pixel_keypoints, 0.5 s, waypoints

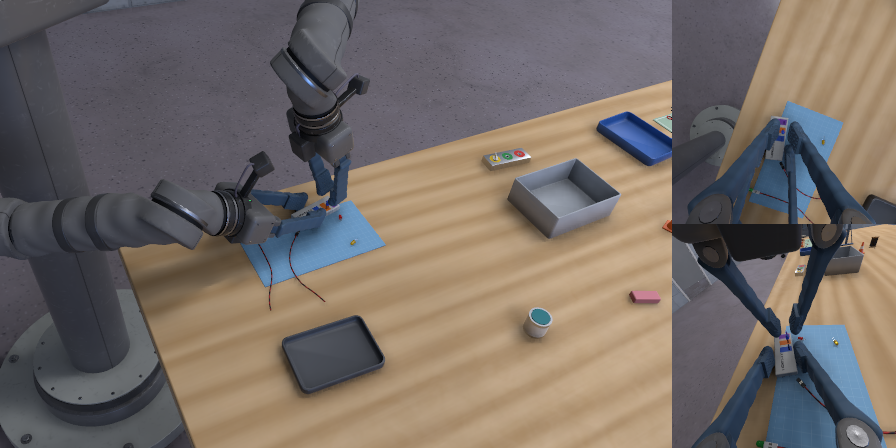R -47 -23 965, 64 -4 77, 65 57 -51, 31. L -8 -54 963, 11 58 81, 64 58 -50, 14. Camera 683, 9 -71 -70

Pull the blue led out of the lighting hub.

R415482502462468499478490504 L485385512501468511488451511
